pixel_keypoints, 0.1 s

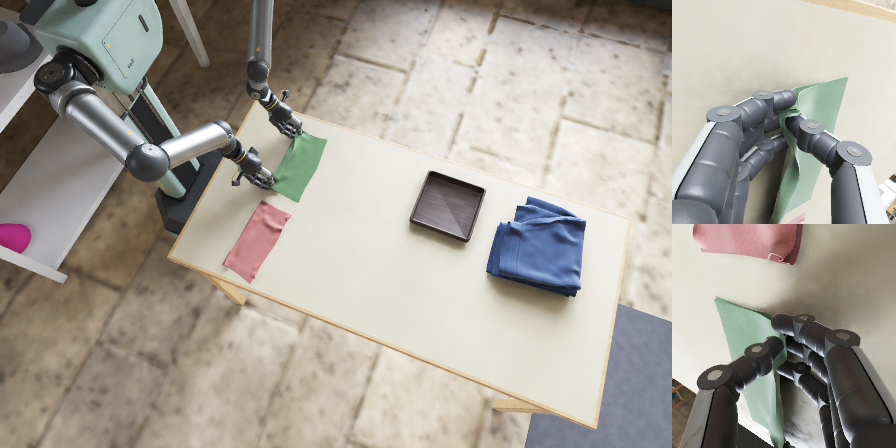R -245 -153 1594, 51 49 71, -78 -9 62, 0, tips 0 -10 144, 23 -1 144, 0 8 148, -23 -3 144. L -149 -350 1672, 51 49 71, 78 8 -62, 0, tips 0 10 144, 23 1 144, 0 -8 147, -23 2 145. Base. Camera 1443, -3 -38 -93

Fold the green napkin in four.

R410407504433436502429436503t500508496i500500500m500490496r500500500 L440330503461361502457362502t500490495i500501500m500509496r500504498 B500500500
